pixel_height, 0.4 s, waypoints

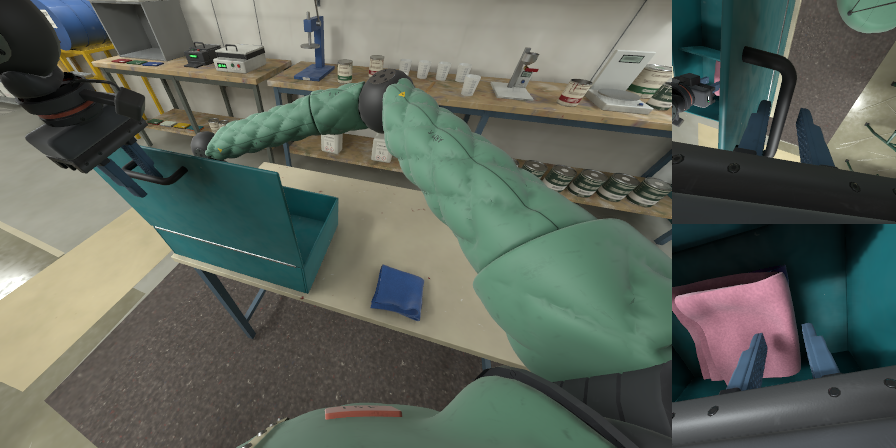R -360 541 613, 0 100 -1, 30 1 95, 39. L -321 238 325, 5 99 16, -30 16 -94, 29. Base. Head -12 46. Camera 623, 0 72 69, 100 0 0

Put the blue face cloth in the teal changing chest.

R212172222501500499503 L144181385500500500500 B500500500 E500500
